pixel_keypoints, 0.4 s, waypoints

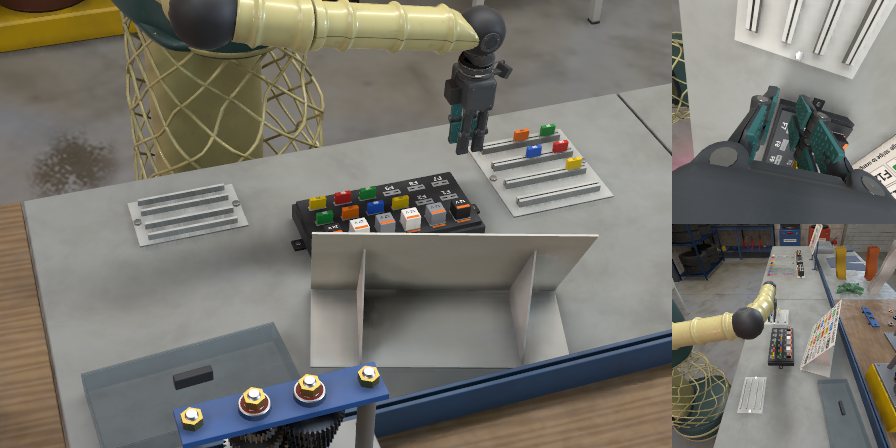R 241 -159 2049, -3 75 66, 31 64 -70, 24. Base. Camera 1336, 2 -75 -66

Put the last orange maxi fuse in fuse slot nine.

R690264554677332551687351552
